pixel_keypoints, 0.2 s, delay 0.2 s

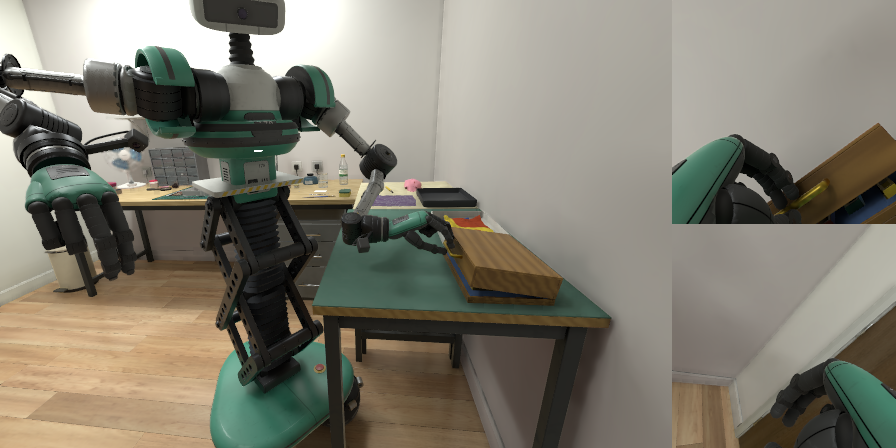R -269 50 365, 22 97 13, 70 -6 -71, 21, tips 14 29 124, 24 65 125, 7 65 126, -10 40 66, -21 39 60. L 254 52 697, 81 58 8, -57 75 34, 6, tips 15 -37 124, 23 -58 125, 7 -58 125, -10 -41 62, -22 -40 56. Base. Camera 347, -4 -95 -30

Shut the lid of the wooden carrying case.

R248413501277558504283559495t500500500i500500500m500501499r500500500l501500500 L564499510599550511609535508t500500499i500499501m500500500r500500501l501501501 B500500500
